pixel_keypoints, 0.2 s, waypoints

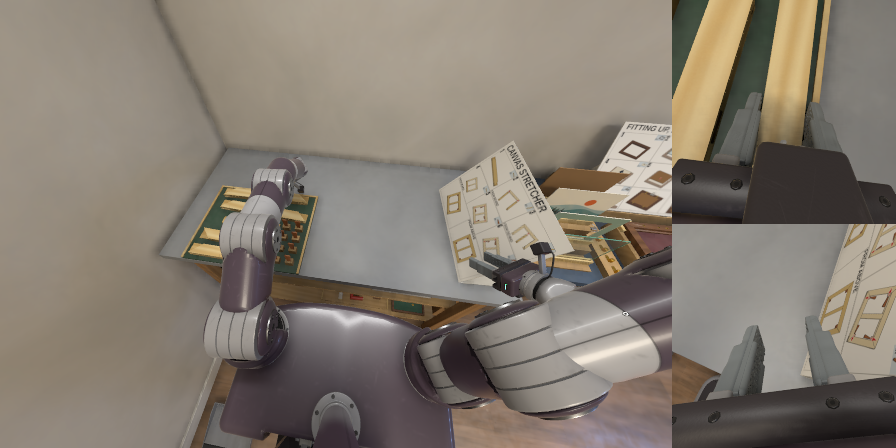R 405 101 623, -28 -26 92, 93 -30 20, 40. L -295 -126 936, -70 32 64, 13 -82 55, 42. Base. Camera 738, 0 -56 -83

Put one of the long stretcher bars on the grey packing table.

R689585500 L445435500431448496427460504 B500500500
